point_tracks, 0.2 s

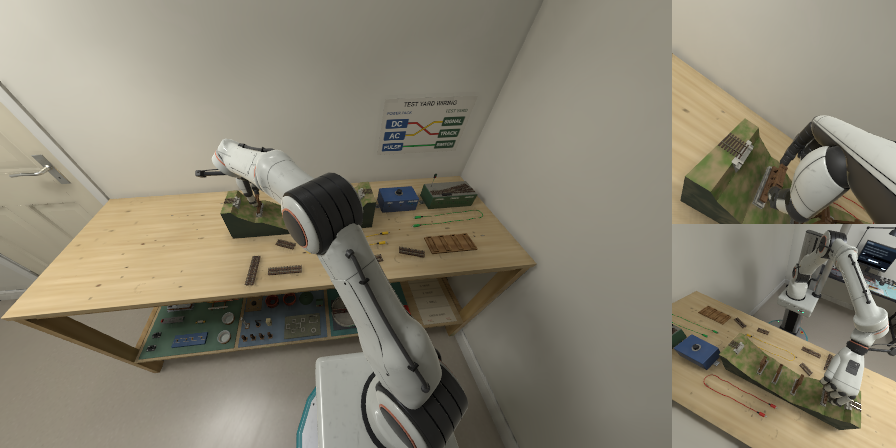R -320 -106 892, -1 67 74, -11 -74 66, 23, tips 21 36 176, 22 97 178, 9 64 88, -14 61 79, -31 60 72. Base. Camera 726, 0 -70 -72
0: (246.0, 171.1, 0.802)
1: (253.9, 200.1, 0.878)
2: (255.4, 192.9, 0.906)
3: (0.021, 0.036, 0.176)
4: (0.022, 0.097, 0.178)
5: (0.009, 0.064, 0.088)
6: (-0.014, 0.061, 0.079)
7: (-0.031, 0.060, 0.072)
base: (0.000, 0.000, 0.000)

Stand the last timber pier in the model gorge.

0: (245.9, 172.5, 0.802)
1: (254.3, 199.6, 0.885)
2: (255.2, 194.8, 0.902)
3: (0.022, 0.045, 0.175)
4: (0.023, 0.088, 0.176)
5: (0.009, 0.063, 0.089)
6: (-0.014, 0.061, 0.080)
7: (-0.030, 0.059, 0.073)
